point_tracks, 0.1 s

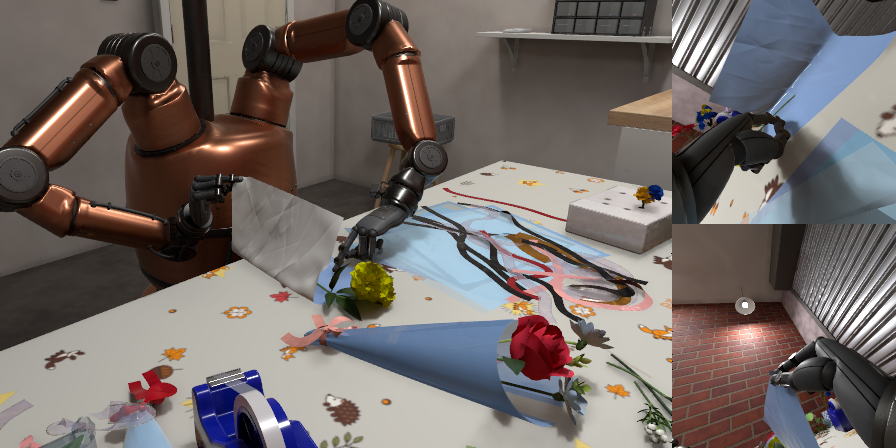R -165 -70 945, 94 -21 -28, -35 -46 -81, 0, tips 11 37 105, 14 45 106, 5 37 58, -8 35 51. L 43 76 947, -18 97 16, 65 -1 76, 0, tips 27 -65 80, 24 -92 102, 4 -34 54, -9 -32 49. Camera 1148, 1 -94 -35
0: (176.8, 197.4, 0.978)
1: (240.5, 184.5, 0.953)
2: (234.7, 178.3, 0.936)
3: (0.011, 0.037, 0.105)
4: (0.014, 0.045, 0.106)
5: (0.005, 0.037, 0.058)
6: (-0.008, 0.035, 0.051)
10: (373.5, 198.8, 0.928)
11: (363.9, 267.7, 0.955)
12: (356.6, 268.5, 0.939)
13: (0.027, -0.065, 0.080)
14: (0.024, -0.092, 0.102)
15: (0.004, -0.034, 0.054)
16: (-0.009, -0.032, 0.049)

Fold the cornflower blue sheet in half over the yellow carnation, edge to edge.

3: (0.013, 0.045, 0.103)
4: (0.015, 0.039, 0.104)
10: (375.0, 199.6, 0.925)
11: (365.1, 268.6, 0.952)
12: (357.7, 269.4, 0.937)
16: (-0.009, -0.032, 0.050)
